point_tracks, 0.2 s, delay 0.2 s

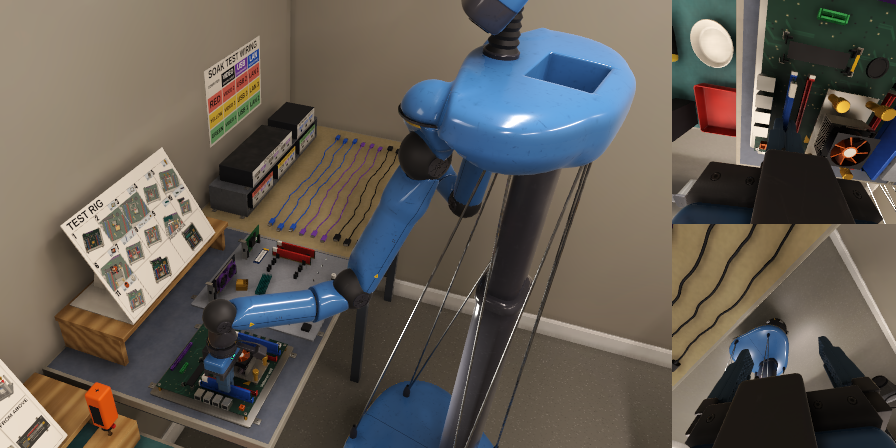R 274 -128 2083, -6 82 57, 77 -33 55, 94. L -262 382 1388, -5 82 57, 33 -53 78, 5. Base. Camera 1178, 5 -82 -58
0: (416.2, 157.6, 2.014)
1: (400.2, 191.9, 2.052)
2: (422.5, 182.5, 2.114)
10: (221.9, 348.5, 1.320)
11: (227.4, 379.5, 1.398)
12: (222.4, 387.3, 1.379)
base: (0.000, 0.000, 0.000)

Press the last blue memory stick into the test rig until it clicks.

0: (414.9, 157.5, 2.011)
1: (399.1, 191.9, 2.049)
2: (421.4, 182.3, 2.111)
10: (221.9, 351.9, 1.325)
11: (227.1, 383.1, 1.402)
12: (223.1, 389.4, 1.387)
